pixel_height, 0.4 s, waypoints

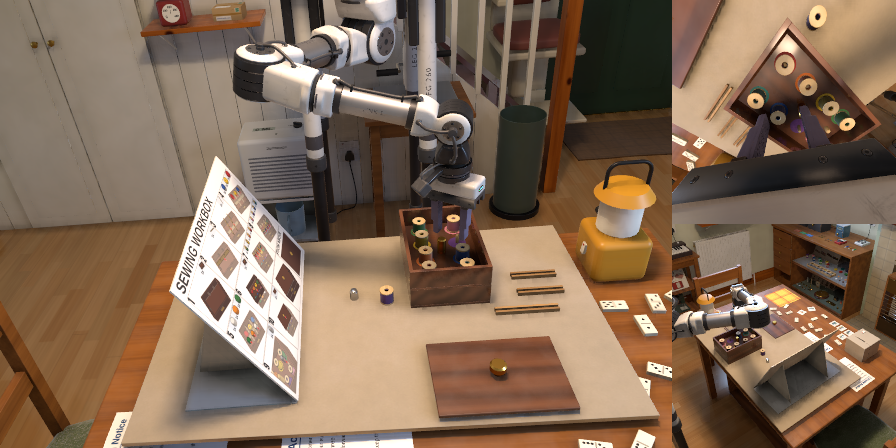R 166 633 892, 0 100 0, -82 0 58, 44. Base. Camera 789, -5 56 83, 100 9 0

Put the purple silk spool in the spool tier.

R396245152500543500500 B500500500
